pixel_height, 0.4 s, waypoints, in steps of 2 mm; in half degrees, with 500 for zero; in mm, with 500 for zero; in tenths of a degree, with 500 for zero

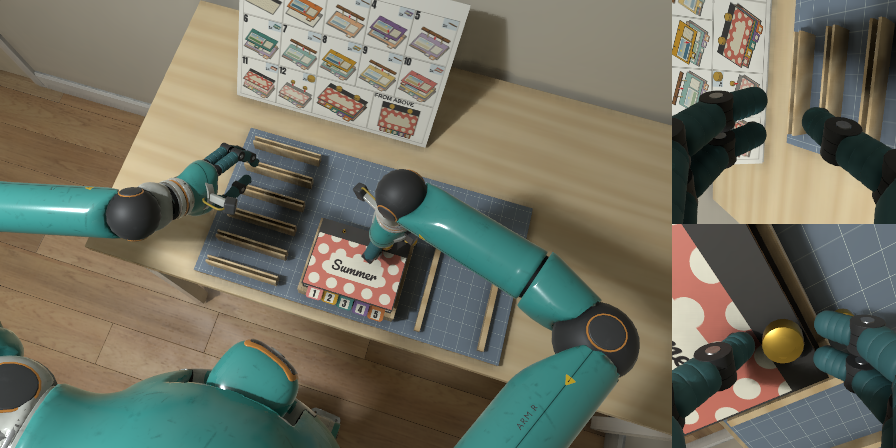R 89 936 265, 0 100 0, 68 -1 74, 34, tips 0 -26 146, 12 25 146, -12 25 146. L -160 864 371, 53 64 56, -19 73 -66, 20, tips 0 19 146, 12 -18 147, -12 -18 147. Base. Camera 1839, 0 95 30, 100 0 0

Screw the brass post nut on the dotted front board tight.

R387240451499393499501t500500500i500501500m500500500 L244170488500500500500t500501500i500500500m500500500 B500500500
